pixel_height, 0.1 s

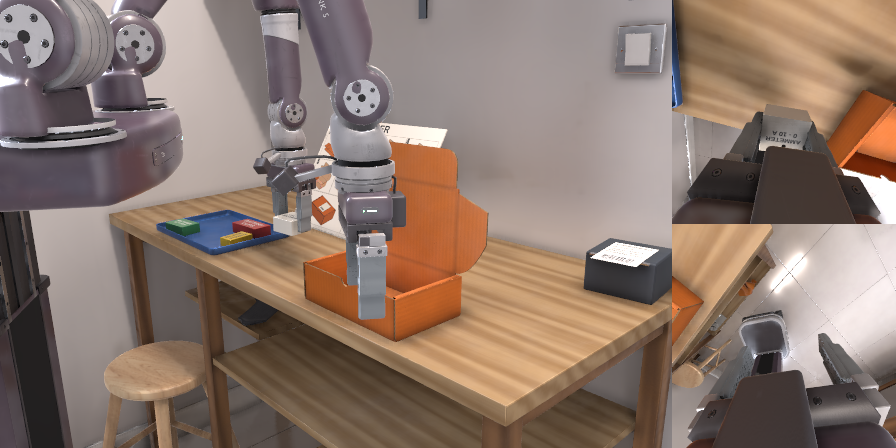R 26 265 671, -1 100 0, 10 0 -100, 94. L -98 324 1204, 0 100 0, 73 0 -68, 57. Base. Camera 428, -1 26 96, 100 3 0

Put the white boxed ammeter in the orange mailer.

R364289163500500500501 L307229104500510501492 B500500500
